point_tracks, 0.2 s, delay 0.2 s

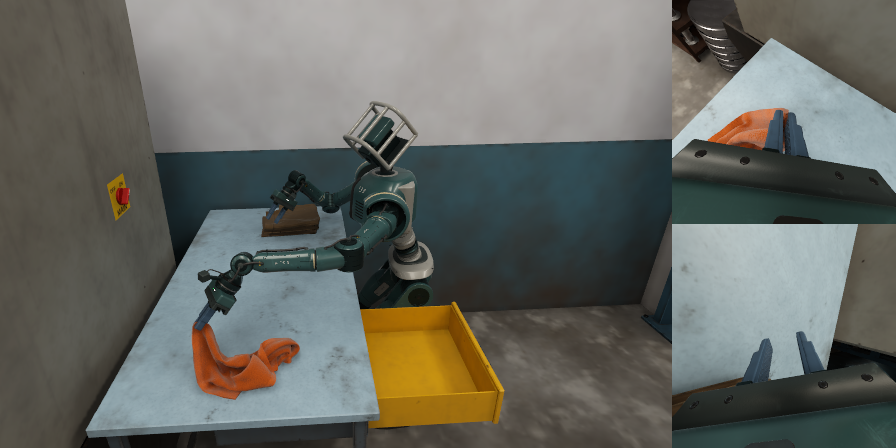R -281 -23 1868, -52 85 4, -69 -39 -60, 35. L -382 280 1173, -58 81 -1, -45 -32 84, 5. Base. Camera 1686, -1 -91 -41
0: (285.8, 194.7, 1.864)
1: (276.7, 220.2, 1.885)
2: (267.0, 215.2, 1.851)
10: (223.5, 288.3, 1.174)
11: (197.5, 320.8, 1.184)
12: (199.1, 325.5, 1.163)
base: (0.000, 0.000, 0.000)

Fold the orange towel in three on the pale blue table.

0: (285.8, 194.7, 1.864)
1: (276.7, 220.2, 1.885)
2: (267.0, 215.3, 1.852)
10: (233.3, 258.6, 1.172)
11: (205.8, 290.4, 1.181)
12: (207.0, 293.9, 1.164)
